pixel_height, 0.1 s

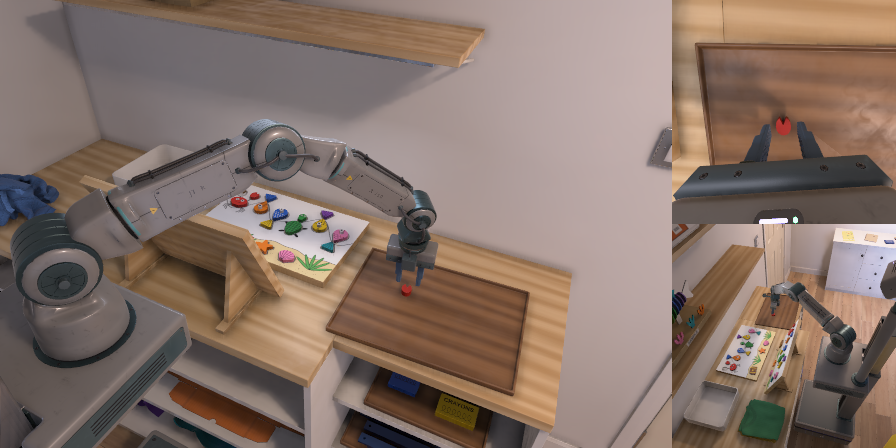R 198 808 875, 5 99 13, 95 -1 -30, 37. Base. Camera 861, 1 59 80, 100 -2 0

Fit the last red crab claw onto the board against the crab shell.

R407280046500500500497 B500500500
